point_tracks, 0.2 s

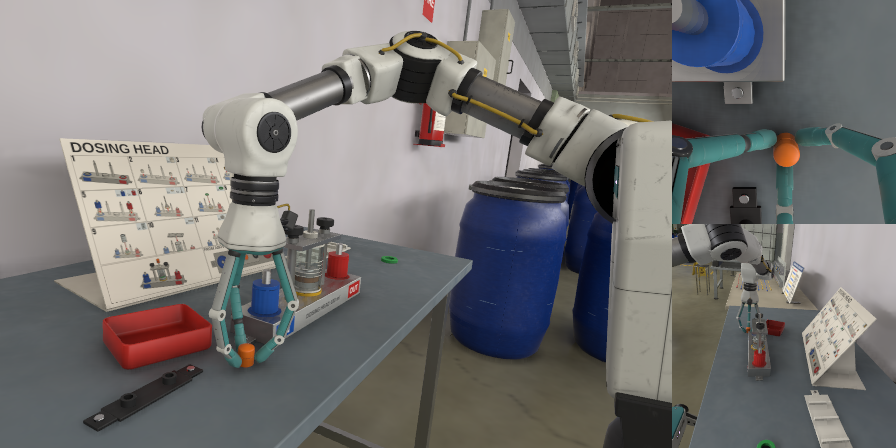R -120 171 600, -9 98 19, 52 20 -83, 21, tips 0 -14 199, 14 10 200, -16 10 200. Base. Camera 308, 9 -98 -19
0: (249.6, 264.7, 0.578)
1: (239.7, 344.6, 0.617)
2: (250.7, 358.0, 0.583)
3: (0.000, -0.014, 0.199)
4: (0.014, 0.010, 0.200)
5: (-0.016, 0.010, 0.200)
base: (0.000, 0.000, 0.000)

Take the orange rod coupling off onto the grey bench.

0: (251.3, 238.8, 0.572)
1: (239.3, 319.8, 0.615)
2: (253.5, 335.4, 0.571)
3: (0.000, -0.024, 0.199)
4: (0.021, 0.014, 0.200)
5: (-0.023, 0.014, 0.200)
